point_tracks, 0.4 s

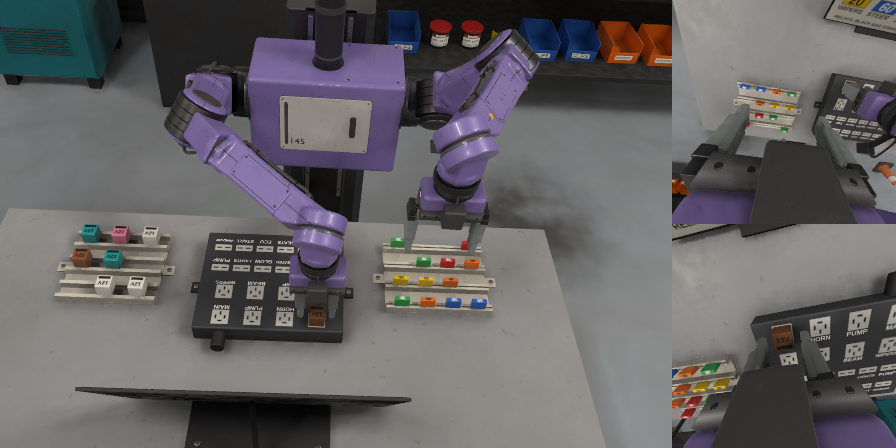R -36 152 1145, -5 67 74, -100 -4 -3, 46. L 171 28 1033, -5 67 74, -100 -6 -2, 94. Base. Camera 1030, 5 -67 -74
0: (317.3, 265.8, 1.056)
1: (333.5, 307.5, 1.146)
2: (297.3, 306.1, 1.144)
10: (452.8, 188.0, 0.945)
11: (404.5, 238.4, 1.032)
12: (473.7, 242.2, 1.034)
base: (0.000, 0.000, 0.000)

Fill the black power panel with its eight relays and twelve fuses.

0: (276.6, 253.6, 1.055)
1: (296.0, 296.4, 1.144)
2: (259.7, 295.0, 1.143)
10: (452.6, 187.8, 0.945)
11: (404.4, 238.1, 1.032)
12: (473.5, 241.9, 1.034)
